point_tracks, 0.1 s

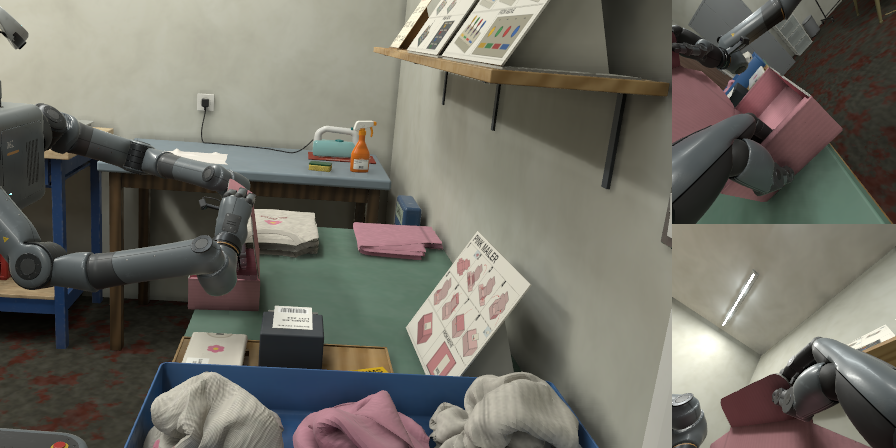R -223 -47 1592, 6 -24 97, 24 -94 -24, 0, tips 20 42 122, 24 58 125, 6 51 123, -13 49 120. L -272 107 1853, 8 98 19, -6 -19 98, 4, tips 16 -41 123, 25 -61 124, 6 -62 123, -14 -62 121. Base. Camera 626, 8 -96 -26
0: (225.0, 214.2, 1.475)
1: (235.1, 206.4, 1.594)
2: (236.9, 198.0, 1.589)
3: (0.020, 0.042, 0.122)
4: (0.024, 0.058, 0.125)
5: (0.006, 0.051, 0.123)
6: (-0.013, 0.049, 0.120)
10: (226.1, 219.1, 1.830)
11: (231.6, 262.8, 1.865)
12: (230.9, 265.0, 1.842)
13: (0.016, -0.041, 0.123)
14: (0.025, -0.061, 0.124)
15: (0.006, -0.062, 0.123)
16: (-0.014, -0.062, 0.121)
base: (0.000, 0.000, 0.000)

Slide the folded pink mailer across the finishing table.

0: (229.1, 211.6, 1.477)
1: (237.7, 205.6, 1.597)
2: (241.2, 197.6, 1.592)
3: (0.016, 0.061, 0.113)
4: (0.023, 0.036, 0.116)
5: (0.006, 0.045, 0.120)
10: (225.9, 222.4, 1.832)
11: (231.0, 266.2, 1.865)
12: (230.3, 268.2, 1.845)
13: (0.021, -0.068, 0.110)
14: (0.023, -0.045, 0.118)
15: (0.006, -0.058, 0.122)
16: (-0.014, -0.060, 0.120)
